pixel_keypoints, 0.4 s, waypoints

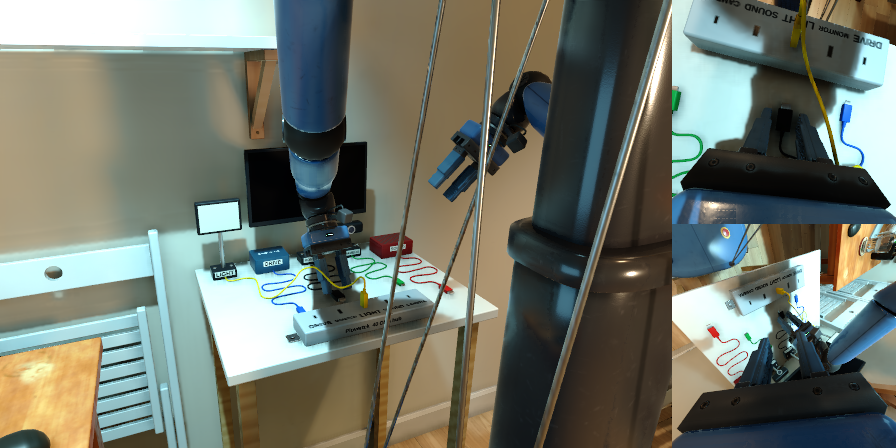R 204 -69 856, -64 74 20, -72 -49 -48, 36. L 1 132 966, 23 96 -15, -90 15 -42, 36. Base. Camera 1225, 0 -95 -33

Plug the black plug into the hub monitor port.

R651370500 L487515502488600502511591503 B500500500
